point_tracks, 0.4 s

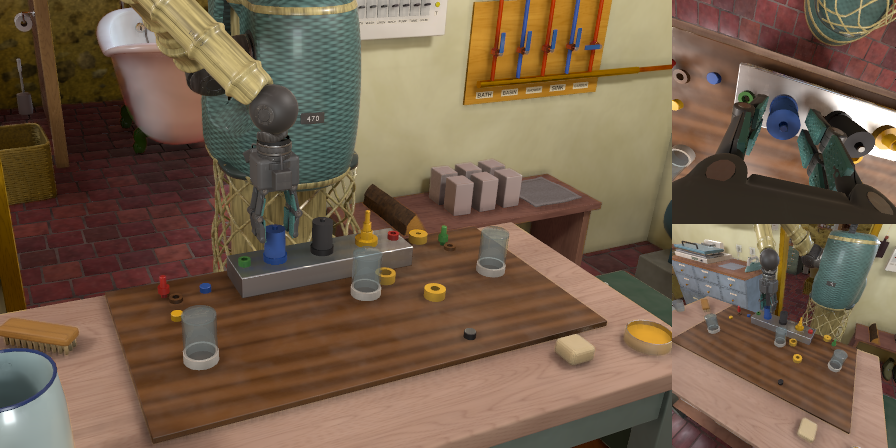R -116 6 1412, -3 91 42, 91 -15 38, 51. Camera 731, 3 -91 -42
0: (273.4, 166.9, 1.362)
1: (256.1, 229.0, 1.398)
2: (291.4, 223.4, 1.426)

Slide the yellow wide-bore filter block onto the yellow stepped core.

0: (284.6, 146.0, 1.339)
1: (264.9, 209.9, 1.374)
2: (304.1, 204.0, 1.404)
